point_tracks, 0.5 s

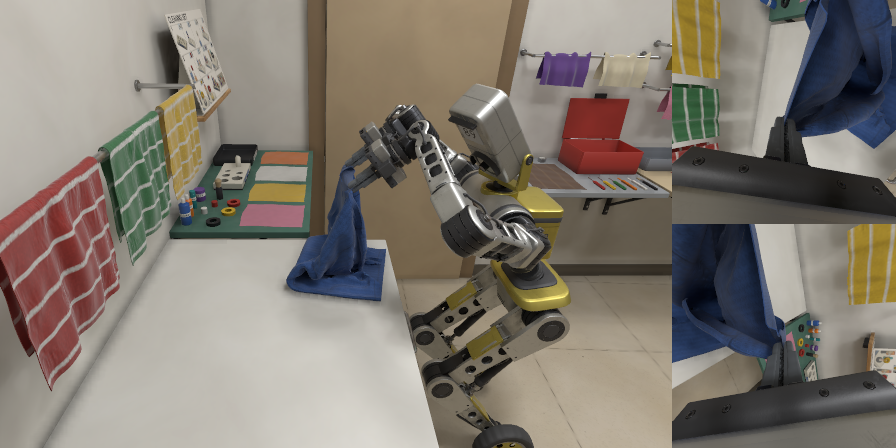R 41 -170 1231, -79 55 28, -62 -68 -40, 3. L 46 -96 1093, -79 55 28, 62 68 40, 3. Base. Camera 1526, 2 -88 -48
0: (383.8, 137.6, 1.198)
1: (351.8, 166.1, 1.235)
2: (347.0, 160.3, 1.226)
10: (392.3, 157.0, 1.060)
11: (356.0, 188.4, 1.098)
12: (350.6, 182.0, 1.089)
base: (0.000, 0.000, 0.000)

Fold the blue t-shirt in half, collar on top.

0: (371.6, 124.5, 1.180)
1: (334.8, 148.1, 1.209)
2: (331.3, 142.0, 1.200)
10: (378.6, 142.2, 1.043)
11: (336.9, 168.4, 1.072)
12: (333.0, 161.7, 1.063)
